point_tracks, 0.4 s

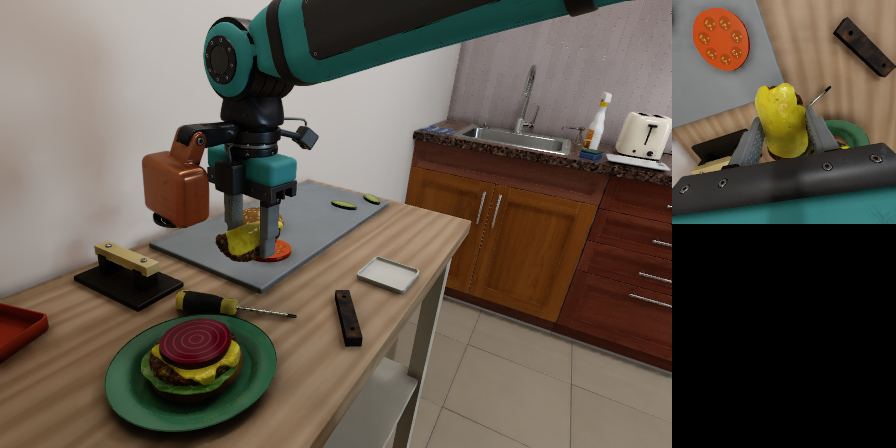R -114 22 544, -9 92 39, 82 29 -50, 49. Camera 331, 9 -92 -39
0: (250.4, 151.2, 0.497)
1: (231.9, 231.7, 0.561)
2: (269.0, 247.9, 0.527)

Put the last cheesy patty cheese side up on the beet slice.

0: (208.1, 175.0, 0.396)
1: (191.3, 270.4, 0.460)
2: (233.3, 293.1, 0.426)
